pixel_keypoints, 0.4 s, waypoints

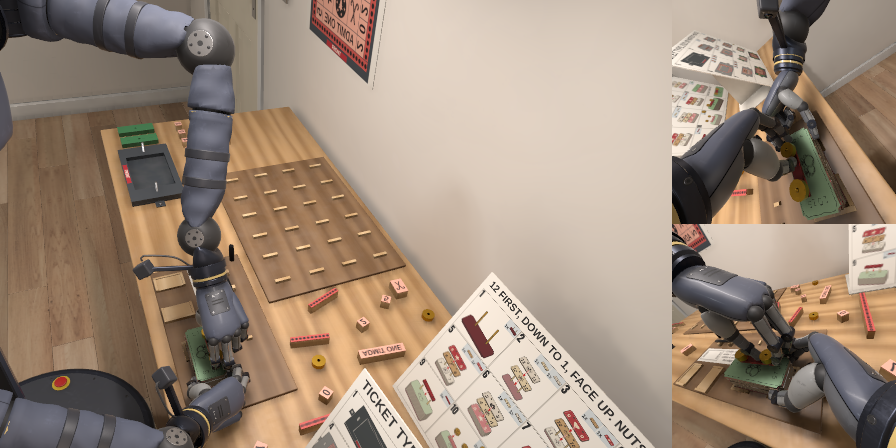R -223 277 960, -40 -6 91, 90 -20 38, 45, tips 15 15 124, 24 76 125, 6 75 126, -10 43 56, -22 42 51. L -216 235 957, -9 77 63, -47 -59 65, 22, tips 15 -28 125, 24 -64 126, 6 -65 125, -10 -40 66, -21 -39 59. Base. Camera 882, 10 -77 -64

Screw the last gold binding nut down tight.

R391762500363732503390719497t502526495i499487498m501487496r500500500l500500500 L377626500379685493382699506t502476492i498512496m500511496r500500497l500500497 B500500500
